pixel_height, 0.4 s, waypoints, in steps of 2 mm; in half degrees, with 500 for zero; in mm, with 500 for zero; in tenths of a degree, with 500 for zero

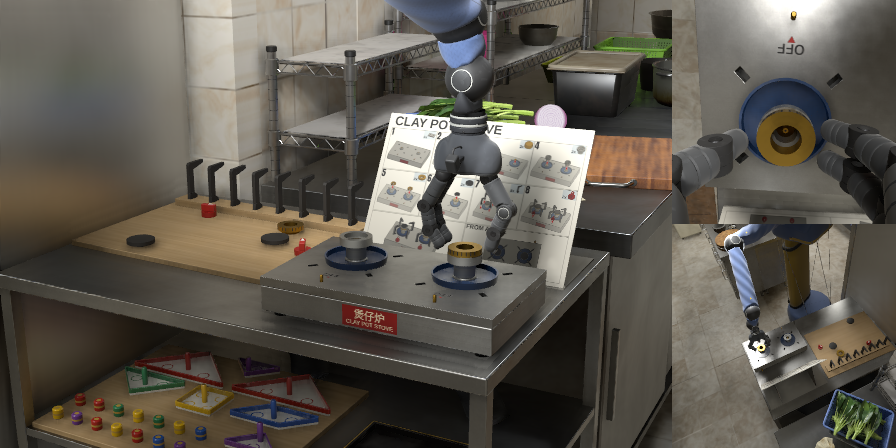R 206 525 1629, 0 100 0, -87 0 49, 63, tips 0 -44 176, 15 42 178, -15 42 178. Base. Camera 1450, -1 29 96, 100 2 0

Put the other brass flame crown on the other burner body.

R438214473500501501501t500500500i500501500m500500500 B500500500
